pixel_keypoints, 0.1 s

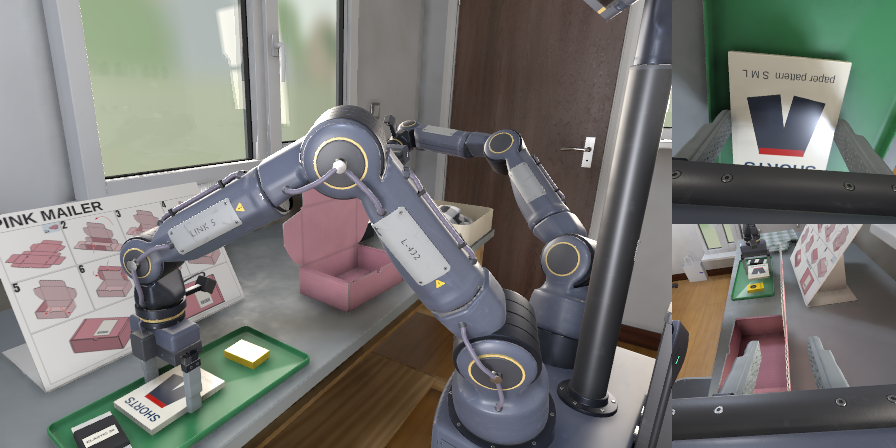R 96 -145 1160, -59 58 -56, -76 -18 62, 46. L -256 257 653, 0 96 27, 82 16 -55, 98. Base. Camera 447, 1 -96 -28

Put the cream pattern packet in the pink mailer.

R556390500 L329618493360743495314705490 B500500500
